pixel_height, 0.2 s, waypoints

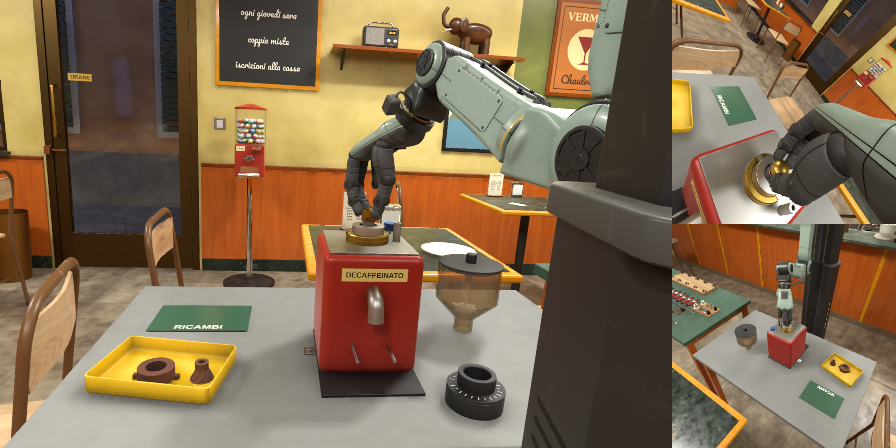R 67 137 792, 0 100 0, -62 0 78, 16, tips 20 39 148, 30 74 149, 8 74 149, -14 50 69. Camera 418, 1 21 98, 100 -5 0

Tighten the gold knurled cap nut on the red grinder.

R369207281500531500485t501512497i499495499m501496498r500500499
